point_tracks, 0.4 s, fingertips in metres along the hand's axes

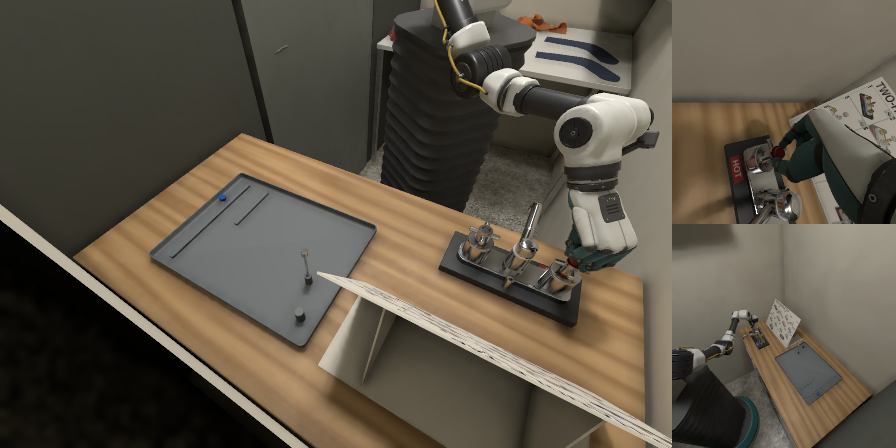R 422 61 529, 4 65 76, 25 73 -64, 7, tips 15 31 124, 15 61 126, 7 44 63, -10 42 56, -22 42 51. Base. Camera 589, -4 -65 -76
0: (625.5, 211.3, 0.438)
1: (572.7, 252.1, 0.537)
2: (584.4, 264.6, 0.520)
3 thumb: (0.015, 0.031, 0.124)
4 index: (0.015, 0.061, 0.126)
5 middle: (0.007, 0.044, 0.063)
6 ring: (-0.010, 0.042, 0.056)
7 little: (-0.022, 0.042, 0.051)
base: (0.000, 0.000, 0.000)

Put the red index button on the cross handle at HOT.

0: (625.6, 211.2, 0.438)
1: (571.2, 250.5, 0.540)
2: (586.1, 266.3, 0.518)
3 thumb: (0.015, 0.026, 0.124)
4 index: (0.014, 0.065, 0.126)
